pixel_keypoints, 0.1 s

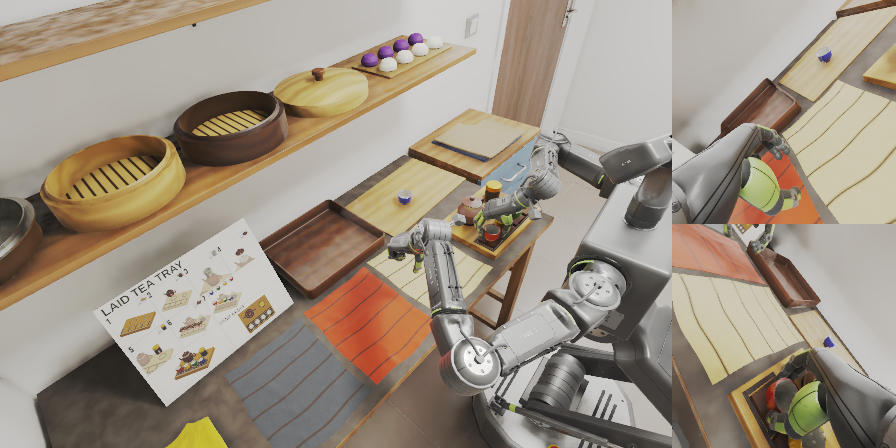R 489 26 1216, 10 72 69, -94 -16 31, 42, tips 15 17 124, 24 72 125, 6 75 125, -10 42 56, -22 42 51. L 203 108 1085, 11 75 65, 52 51 -68, 47, tips 15 -16 124, 24 -78 125, 6 -78 125, -10 -40 66, -21 -39 59. Base. Camera 939, -11 -75 -66

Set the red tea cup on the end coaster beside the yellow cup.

R660468500662512501645508498t501513498i499495499m500492498r499499501l500500500 L571509500580567497562545503t500501500i500500500m500500500r500500501l500500500 B500500500
